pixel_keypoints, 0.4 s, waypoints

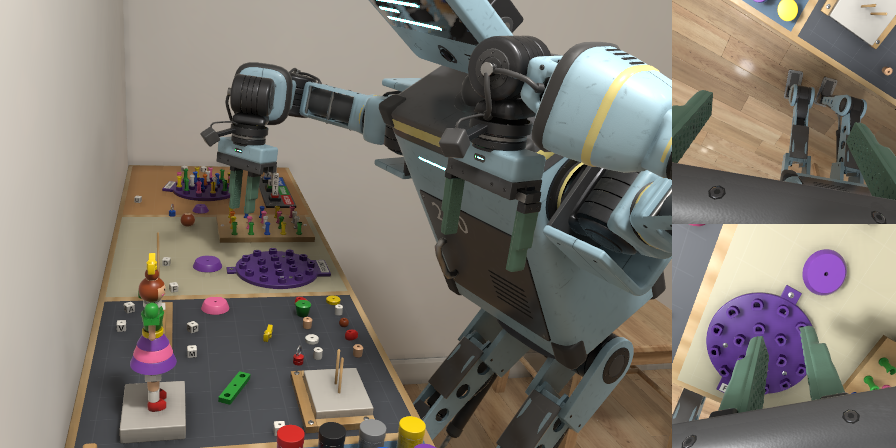R -179 -37 1300, -13 95 28, -80 -27 53, 28. L 177 21 826, -8 93 35, -50 -34 80, 110. Base. Camera 576, 8 -93 -35

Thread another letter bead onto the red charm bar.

R412415391417522392393514386 L659381499610497499681555499
